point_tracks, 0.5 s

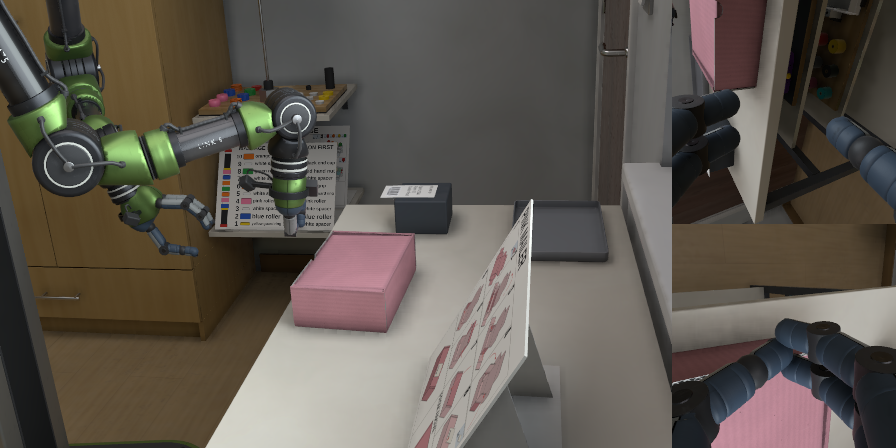R -75 -1 1482, 1 51 86, 6 -86 51, 0, tips 0 -4 144, 12 4 146, -12 5 146. L -260 22 1565, 88 46 7, -45 81 38, 50, tips 0 34 146, 12 -33 147, -12 -33 147. Base. Camera 1390, -8 -93 -36
0: (288.8, 185.2, 1.379)
1: (292.4, 227.0, 1.477)
2: (293.4, 217.4, 1.487)
3: (0.000, -0.004, 0.144)
4: (0.012, 0.004, 0.146)
5: (-0.012, 0.005, 0.146)
10: (138.9, 205.4, 1.556)
11: (189.3, 249.7, 1.578)
12: (203.8, 219.9, 1.552)
13: (0.000, 0.034, 0.146)
14: (0.012, -0.033, 0.147)
15: (-0.012, -0.033, 0.147)
base: (0.000, 0.000, 0.000)

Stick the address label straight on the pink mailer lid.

0: (334.9, 196.9, 1.286)
1: (341.7, 244.2, 1.379)
2: (343.6, 234.1, 1.390)
3: (0.000, -0.003, 0.144)
4: (0.012, 0.002, 0.146)
5: (-0.012, 0.003, 0.145)
10: (193.5, 180.3, 1.620)
11: (246.2, 214.7, 1.631)
12: (253.7, 196.7, 1.615)
13: (0.000, 0.021, 0.146)
14: (0.012, -0.020, 0.147)
15: (-0.012, -0.019, 0.147)
